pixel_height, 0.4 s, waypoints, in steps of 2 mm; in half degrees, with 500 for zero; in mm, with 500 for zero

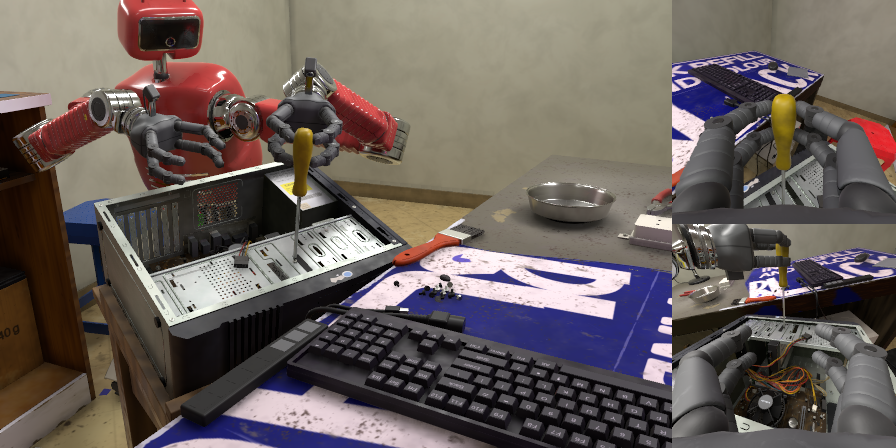R -240 237 1018, 76 31 -57, -63 13 -76, 70, tips 18 -43 146, 18 43 147, -18 43 147, -18 -43 147. L -51 185 858, -1 25 -97, -100 -10 -1, 20, tips 19 18 146, 18 -18 145, -18 -16 146, -18 17 146. Camera 1104, -1 33 94, 100 2 0

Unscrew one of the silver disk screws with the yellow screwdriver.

R197160433500500500501t500499501i500500500m500500500r500500500 L302150458505455489485t500474486i502537479m502537478r502463478
